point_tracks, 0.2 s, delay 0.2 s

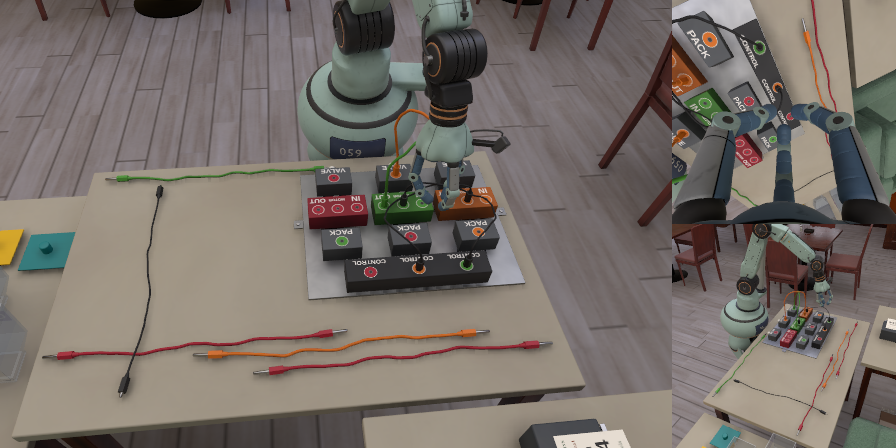R 185 -47 893, 3 81 58, -73 41 -54, 20, tips 0 -18 147, 16 9 147, -15 9 147. Base. Camera 884, 1 -65 -76
0: (444.6, 135.4, 0.824)
1: (444.9, 192.4, 0.904)
2: (431.1, 201.0, 0.882)
3: (0.000, -0.018, 0.147)
4: (0.016, 0.009, 0.147)
5: (-0.015, 0.009, 0.147)
base: (0.000, 0.000, 0.000)

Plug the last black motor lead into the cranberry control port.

0: (390.1, 154.1, 0.824)
1: (395.8, 213.6, 0.895)
2: (380.3, 221.2, 0.872)
